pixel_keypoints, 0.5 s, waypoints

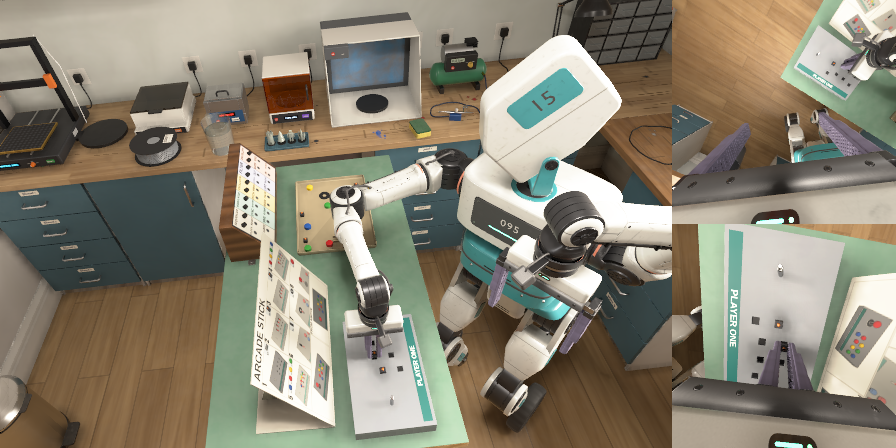R 97 323 1156, 7 69 72, -99 11 -1, 13. L 345 172 815, 7 69 72, -70 -48 53, 128. Base. Camera 1951, -7 -69 -72

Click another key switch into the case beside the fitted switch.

R536654508540690507533691508 L708582500 B500500500
